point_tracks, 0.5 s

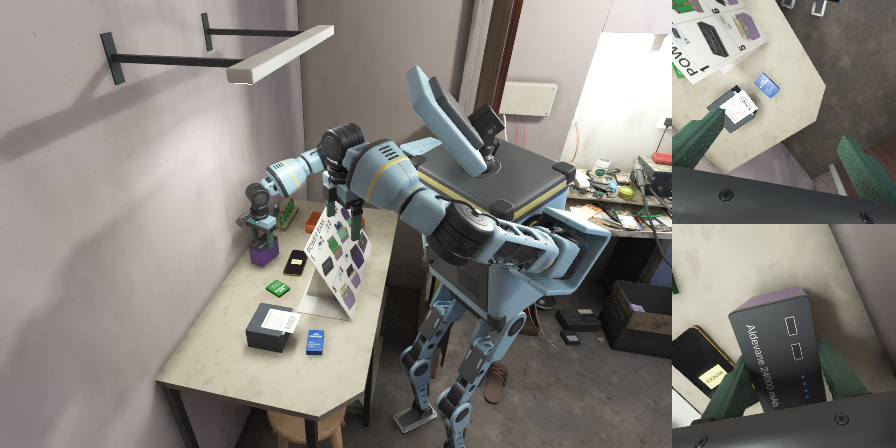R -277 73 1517, 1 84 53, -85 -28 45, 59. L 16 -2 963, 1 84 55, 49 48 -73, 110. Base. Camera 973, -1 -84 -55
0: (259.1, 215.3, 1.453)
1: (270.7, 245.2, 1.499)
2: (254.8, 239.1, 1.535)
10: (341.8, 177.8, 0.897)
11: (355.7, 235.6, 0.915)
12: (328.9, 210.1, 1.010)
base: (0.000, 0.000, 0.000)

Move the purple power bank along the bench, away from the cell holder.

0: (259.2, 200.0, 1.372)
1: (270.8, 231.5, 1.422)
2: (255.2, 226.6, 1.450)
10: (340.9, 198.1, 0.895)
11: (354.5, 248.6, 0.939)
12: (331.3, 228.4, 1.001)
